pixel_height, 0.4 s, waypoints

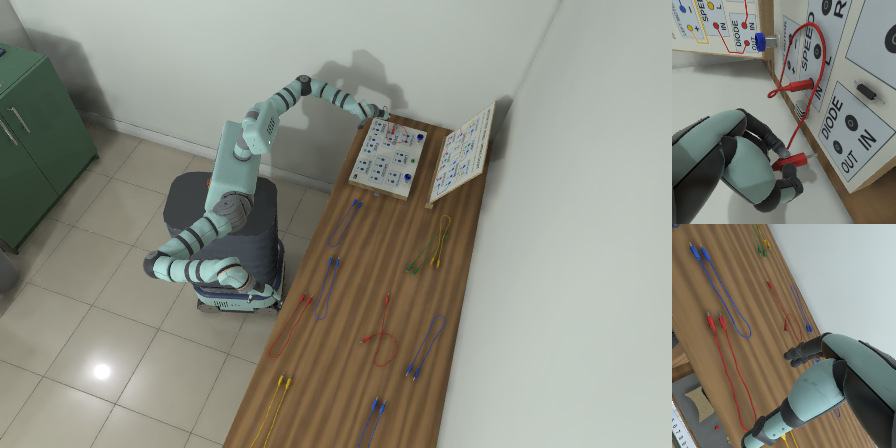R -149 1423 642, -2 99 -15, 100 1 -4, 81, tips 13 -10 103, 18 89 104, 3 90 105. L 314 1530 1668, 8 67 74, -99 0 11, 2, tips 14 -28 91, 15 -46 93, 5 -38 52. Base. Camera 1615, 5 83 56, 100 -6 0

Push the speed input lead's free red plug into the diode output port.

R263301192 L380118064500500497498t502488494i503513492m500500500
